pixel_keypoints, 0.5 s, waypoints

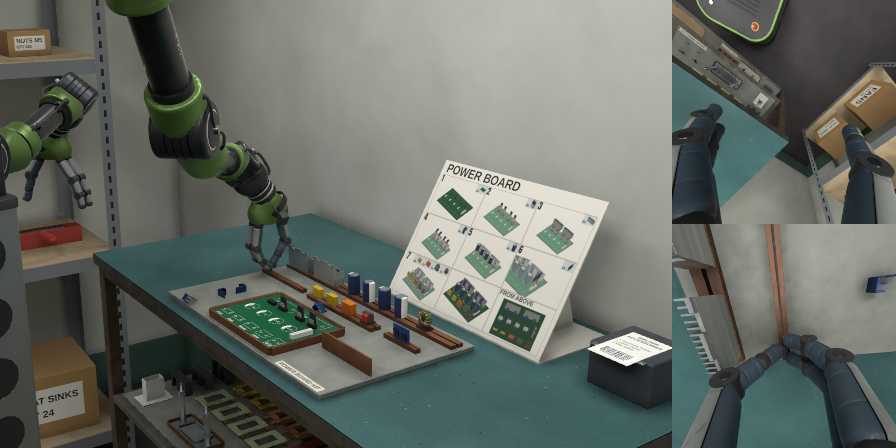R -144 80 1919, 1 96 28, -82 16 -54, 0, tips 0 -9 145, 12 8 147, -12 8 147. L -603 -57 1914, 0 96 28, -94 -10 34, 126, tips 0 75 145, 12 -74 147, -12 -74 147. Base. Camera 654, 0 -96 -28

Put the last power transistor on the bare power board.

R432450487437529487429532487t500506497i500494497m500495498 L216378500194455500249464500 B500500501
